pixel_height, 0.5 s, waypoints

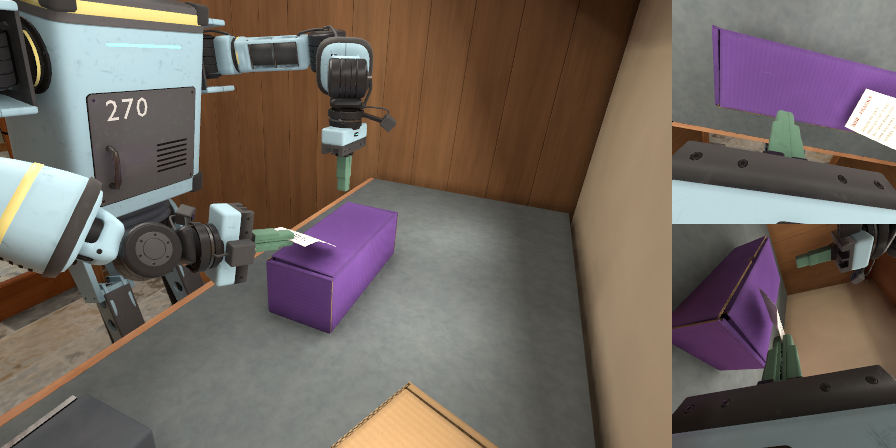R -74 277 560, 76 18 62, 14 -98 11, 0. L 24 250 765, 1 100 0, -46 0 -89, 0. Base. Camera 450, 1 41 91, 100 -3 0

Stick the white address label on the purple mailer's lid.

R292234173500493501499 L343183199500500500501 B500500500
